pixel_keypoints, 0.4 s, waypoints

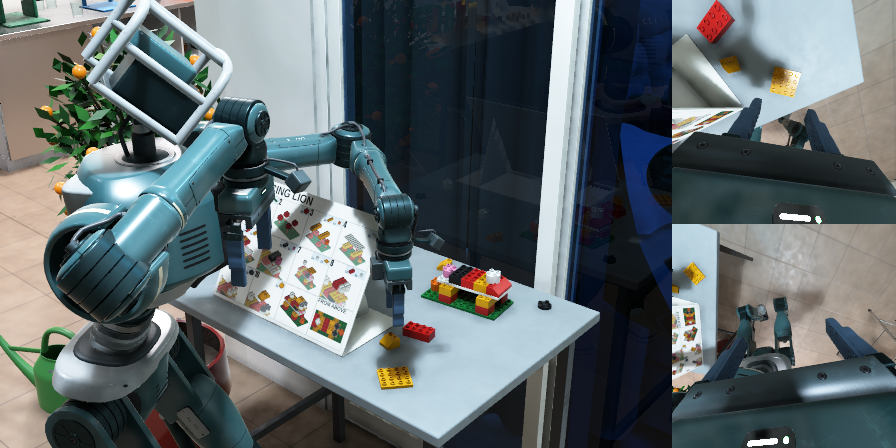R -122 50 1248, 3 91 41, -22 41 -89, 110. L 113 167 1656, 3 91 41, 12 41 -91, 61. Base. Camera 988, -3 -91 -41

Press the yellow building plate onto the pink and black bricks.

L557613525561709525554676524 B500500500
